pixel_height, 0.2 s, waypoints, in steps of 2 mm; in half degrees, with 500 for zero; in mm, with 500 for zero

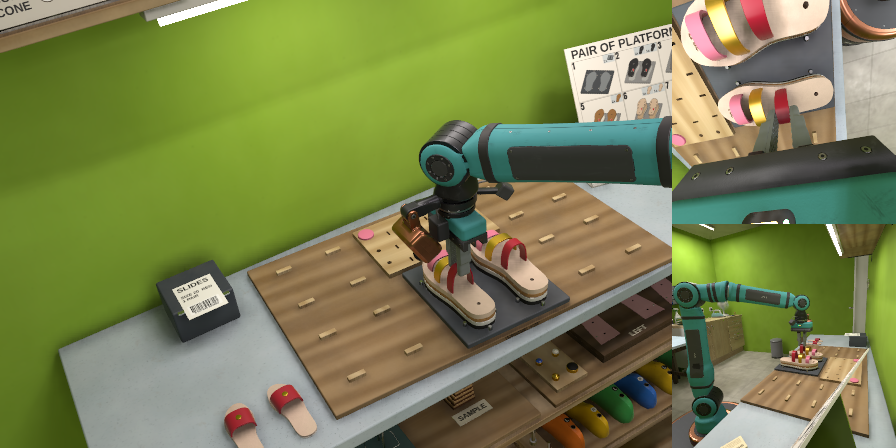R 107 813 971, 1 100 0, 42 0 -91, 17. Camera 1746, -8 58 81, 99 13 0

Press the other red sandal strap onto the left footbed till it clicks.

R458264466500500500515
